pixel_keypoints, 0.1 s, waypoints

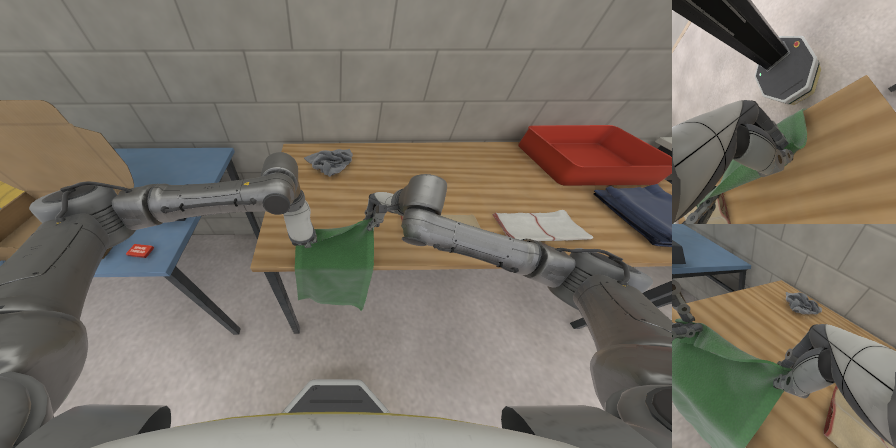R 102 2 679, -22 68 70, -24 -73 64, 0, tips 17 44 135, 26 54 136, 4 52 135, -11 51 131. L -96 26 675, 8 13 99, -22 -96 14, 0, tips 18 -48 132, 19 -64 136, 6 -60 135, -11 -55 131. Base. Head 0 49. Camera 622, 0 -66 -75

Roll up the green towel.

R540446597531491591528485590t504536482i494479490m502491495r500500500 L461490597469494580470503581t503474487i502523490m500510495r500499500 B500501500 E496499
